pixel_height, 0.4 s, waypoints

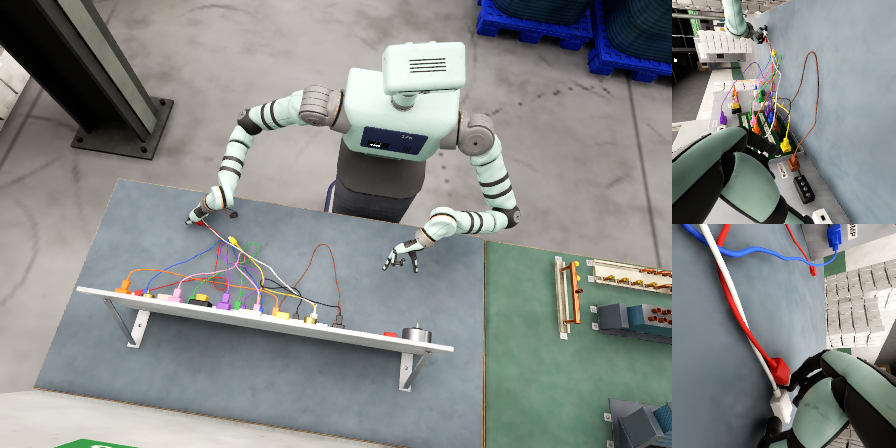R -430 1289 511, -31 86 39, -77 1 -63, 19, tips 13 17 90, 14 62 91, 5 36 63. L 271 1128 278, -4 71 -71, 100 0 -6, 61, tips 13 10 103, 13 -89 104, 5 -37 62. Base. Camera 1290, 6 93 35, 100 -6 0

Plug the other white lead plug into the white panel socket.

R198215001500500500501t500500500i500500500m500501501 L399268162500500500499t500500501i500501500m500500499 B500500500
